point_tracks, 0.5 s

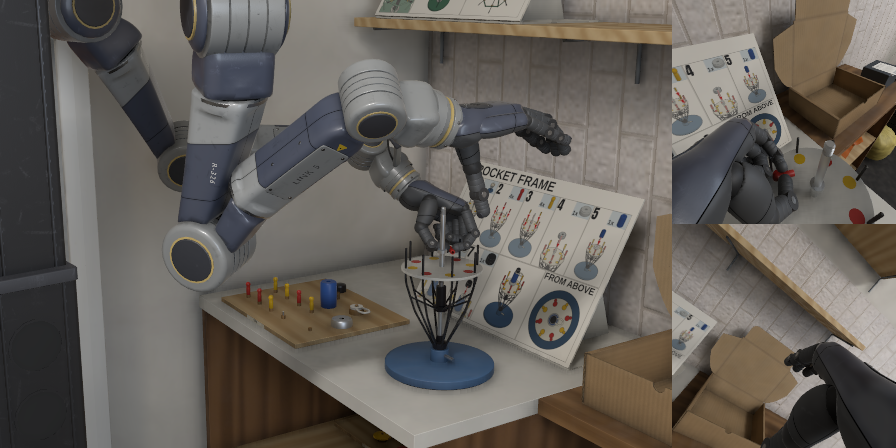R 216 -58 1146, 50 73 47, 72 -65 24, 96, tips 15 -12 123, 21 106 124, 4 106 125, -13 107 122, -28 104 102. L 187 50 1522, 11 93 -35, -98 5 -17, 0, tips 18 -36 106, 19 -54 108, 7 -44 69, -9 -41 61, -22 -40 55. Base. Camera 597, 0 -97 -24
0: (470.9, 96.8, 1.090)
1: (481.8, 206.5, 1.132)
2: (546.3, 144.9, 1.160)
3: (0.015, -0.012, 0.123)
4: (0.021, 0.106, 0.124)
5: (0.004, 0.106, 0.125)
6: (-0.013, 0.107, 0.122)
7: (-0.028, 0.104, 0.102)
10: (441.0, 185.7, 1.564)
11: (445.9, 254.7, 1.520)
12: (457.9, 254.0, 1.523)
13: (0.018, -0.036, 0.106)
14: (0.019, -0.054, 0.108)
15: (0.007, -0.044, 0.069)
16: (-0.009, -0.041, 0.061)
17: (-0.022, -0.040, 0.055)
base: (0.000, 0.000, 0.000)

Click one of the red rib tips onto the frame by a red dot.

0: (470.8, 96.8, 1.090)
1: (481.8, 206.5, 1.132)
2: (546.2, 144.8, 1.160)
10: (441.3, 163.5, 1.555)
11: (446.3, 232.3, 1.511)
12: (458.4, 231.7, 1.514)
13: (0.018, -0.037, 0.105)
14: (0.019, -0.052, 0.106)
15: (0.007, -0.044, 0.068)
16: (-0.010, -0.041, 0.061)
17: (-0.021, -0.040, 0.055)
